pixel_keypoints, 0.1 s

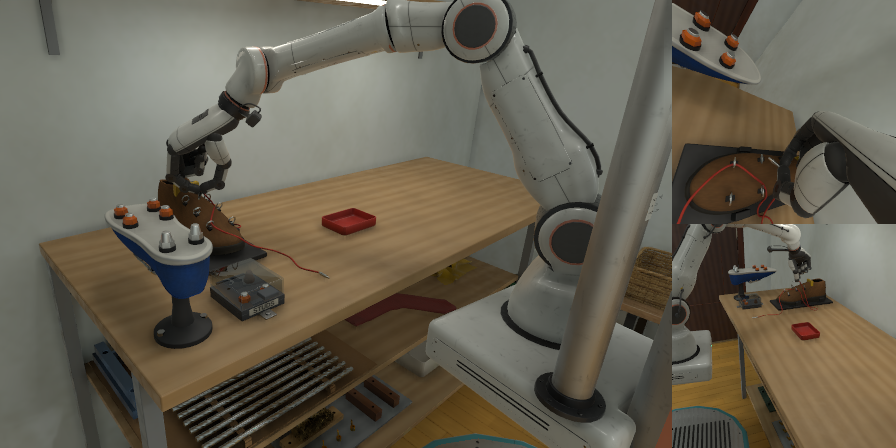R -293 -68 990, -7 83 56, -98 4 -17, 0, tips 24 57 155, 26 74 157, 9 62 95, -14 59 85, -30 57 77. Base. Camera 445, 4 -93 -37

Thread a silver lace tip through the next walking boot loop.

R362381489370456495361457492t500503498i500497498m501500500r500500500l501500500 B500500500
